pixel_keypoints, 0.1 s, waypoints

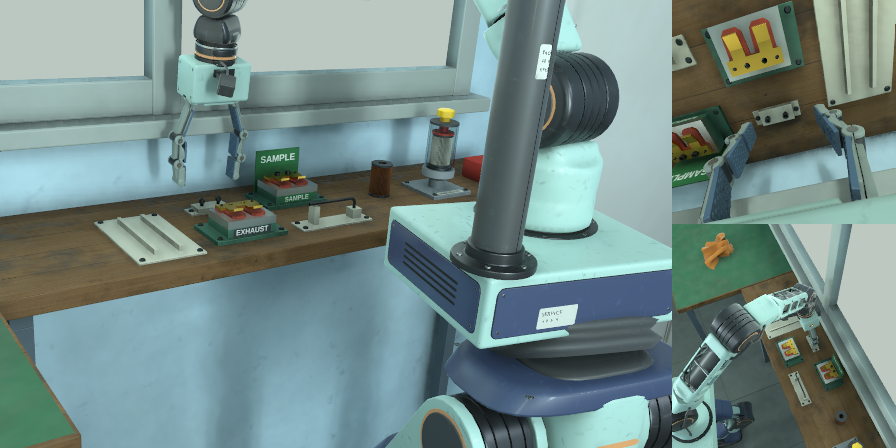R -208 -87 1280, -14 89 43, -81 14 -57, 83. Camera 454, 8 -93 -35

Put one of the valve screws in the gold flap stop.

R373315506395416506338426507
